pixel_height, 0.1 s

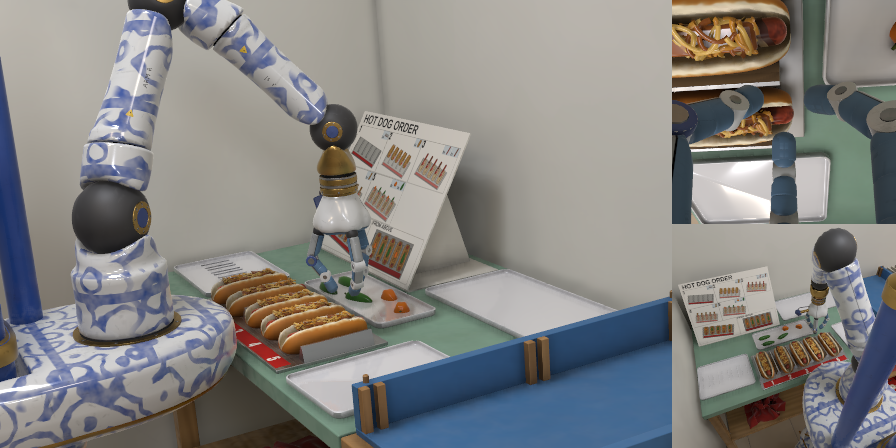R -29 525 1686, 0 100 -1, 99 0 -14, 32, tips 0 -24 147, 21 12 147, -21 12 146. Base. Camera 609, -2 24 97, 100 9 0

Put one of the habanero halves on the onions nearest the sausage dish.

R355280083500470500501t500500500i500500500m500500500 B500500500
